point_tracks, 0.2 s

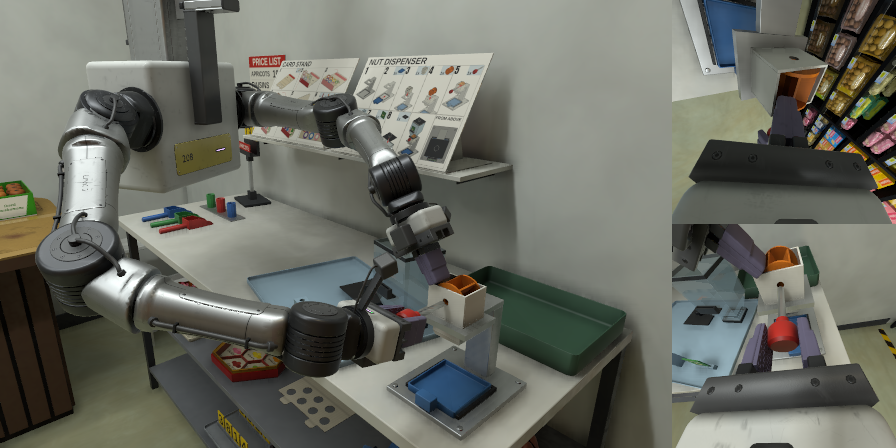R 103 148 682, 74 4 67, 64 24 -73, 33. L 166 83 754, 38 91 -16, 52 -36 -77, 0. Base. Camera 545, -1 -95 -31
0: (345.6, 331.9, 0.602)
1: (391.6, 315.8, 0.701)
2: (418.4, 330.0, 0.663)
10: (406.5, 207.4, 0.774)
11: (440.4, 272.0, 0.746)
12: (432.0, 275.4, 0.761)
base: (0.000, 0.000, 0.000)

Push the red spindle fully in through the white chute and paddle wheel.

0: (350.6, 329.6, 0.609)
1: (403.6, 318.2, 0.696)
2: (413.7, 323.5, 0.681)
10: (405.8, 212.2, 0.776)
11: (439.6, 276.8, 0.749)
12: (430.7, 280.1, 0.766)
